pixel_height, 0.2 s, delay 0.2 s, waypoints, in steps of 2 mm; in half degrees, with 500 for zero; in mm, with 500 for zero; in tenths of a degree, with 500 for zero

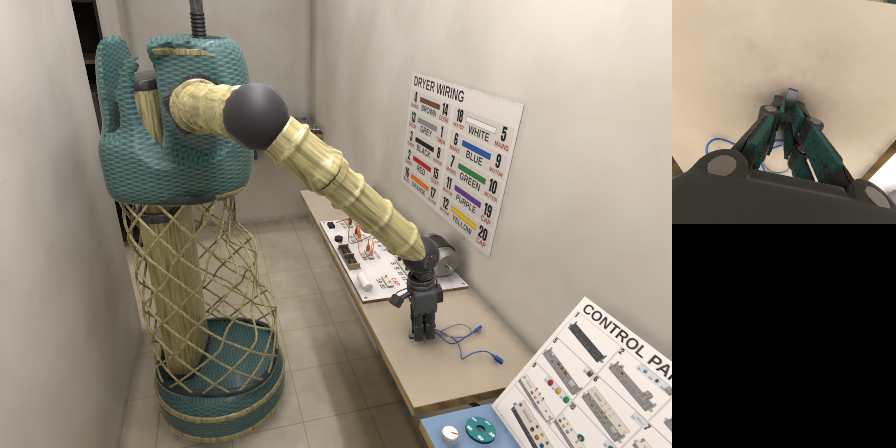R 247 718 845, 15 99 2, -9 0 100, 11. Base. Camera 1589, 2 45 90, 100 -3 0

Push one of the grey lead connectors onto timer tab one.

R421330436500500500498 B500500500
